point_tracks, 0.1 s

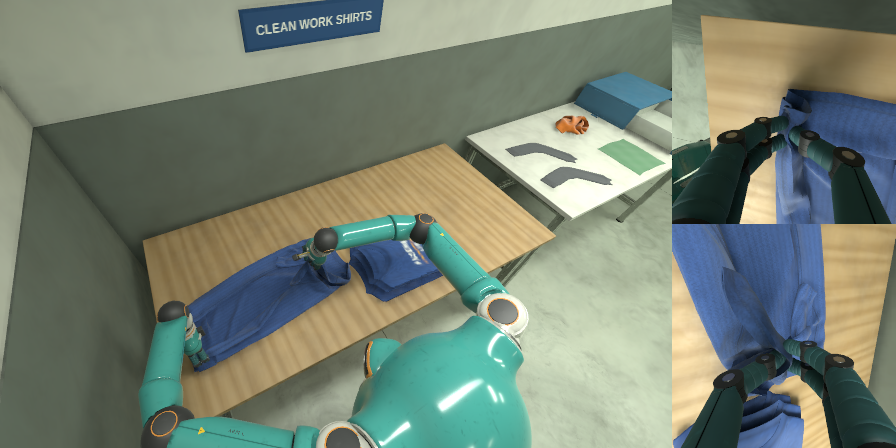R -91 124 1116, -27 33 91, -40 -89 21, 0, tips 0 -6 146, 12 7 147, -12 7 147. L -415 411 975, 3 75 66, -54 -54 64, 0, tips 0 13 145, 12 -3 145, -12 -2 146. Base. Camera 1099, 4 -64 -76
0: (316.5, 249.5, 1.007)
1: (310.4, 260.7, 1.114)
2: (308.2, 255.5, 1.118)
3: (0.000, -0.006, 0.146)
4: (0.012, 0.007, 0.147)
5: (-0.012, 0.007, 0.147)
10: (187.3, 336.3, 0.896)
11: (199.6, 353.7, 0.982)
12: (201.3, 359.0, 0.969)
13: (0.000, 0.013, 0.145)
14: (0.012, -0.003, 0.145)
15: (-0.012, -0.002, 0.146)
base: (0.000, 0.000, 0.000)

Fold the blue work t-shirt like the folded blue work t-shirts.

0: (312.3, 247.0, 1.037)
1: (306.4, 257.9, 1.144)
2: (304.2, 253.0, 1.148)
3: (0.000, 0.023, 0.128)
4: (0.012, -0.015, 0.135)
5: (-0.012, -0.016, 0.134)
10: (187.1, 333.5, 0.907)
11: (199.0, 351.6, 0.992)
12: (200.7, 356.7, 0.979)
13: (0.000, -0.014, 0.130)
14: (0.012, 0.015, 0.135)
15: (-0.012, 0.019, 0.134)
